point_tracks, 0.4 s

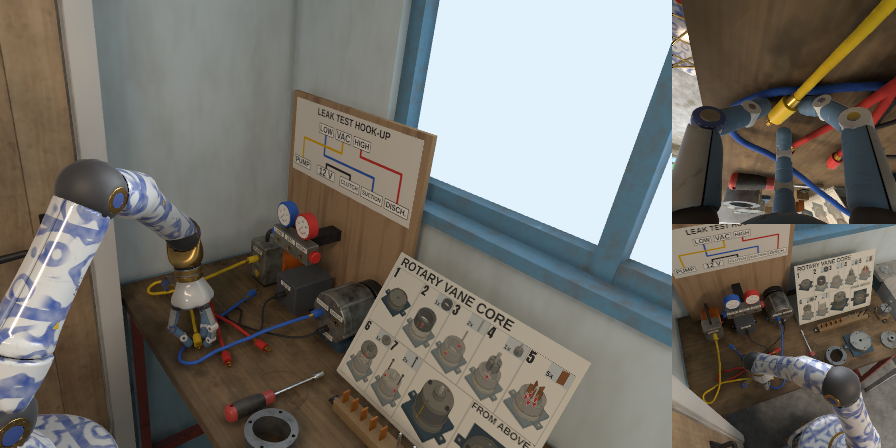R -312 261 1096, 7 96 28, 90 -18 41, 32, tips 0 -23 146, 21 12 147, -21 12 147. Base. Camera 1536, 10 -91 -41
0: (190.7, 288.9, 1.063)
1: (187.0, 340.3, 1.086)
2: (209.9, 334.0, 1.107)
3: (0.000, -0.023, 0.146)
4: (0.021, 0.012, 0.147)
5: (-0.021, 0.012, 0.147)
base: (0.000, 0.000, 0.000)

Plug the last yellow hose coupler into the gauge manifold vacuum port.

0: (193.4, 288.4, 1.066)
1: (189.2, 339.8, 1.089)
2: (212.8, 333.5, 1.110)
3: (0.000, -0.027, 0.147)
5: (-0.021, 0.013, 0.147)
